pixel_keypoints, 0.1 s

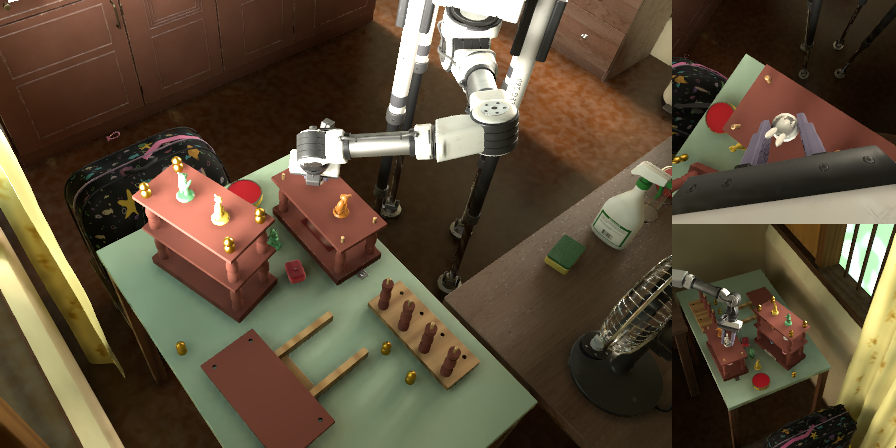R -46 -118 1469, 0 16 99, 99 11 -2, 36. Base. Camera 1276, 5 -61 -79

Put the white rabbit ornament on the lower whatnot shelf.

R479415512475434511483434512 B500500500
